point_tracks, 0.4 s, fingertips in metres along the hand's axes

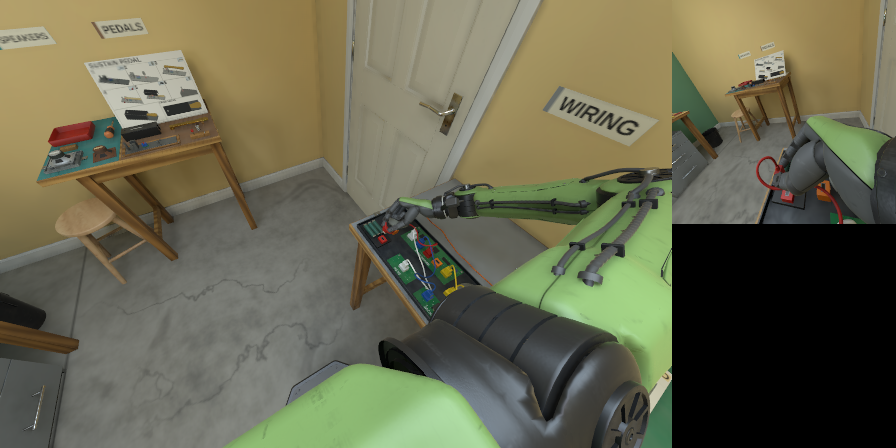R 158 6 678, -65 70 29, -48 -68 56, 3, tips 16 35 125, 15 60 126, 6 45 62, -10 44 56. Base. Head -29 52. Camera 617, 0 -62 -78
0: (417.5, 195.9, 0.643)
1: (389.8, 227.7, 0.671)
2: (385.1, 222.5, 0.684)
3 thumb: (0.016, 0.035, 0.125)
4 index: (0.015, 0.060, 0.126)
5 middle: (0.006, 0.045, 0.062)
6 ring: (-0.010, 0.044, 0.056)
base: (0.000, 0.000, 0.000)
head: (-0.500, 0.899)

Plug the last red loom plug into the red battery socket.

0: (414.7, 201.7, 0.664)
1: (387.6, 232.0, 0.692)
2: (383.7, 227.5, 0.703)
3 thumb: (0.016, 0.048, 0.120)
4 index: (0.018, 0.045, 0.121)
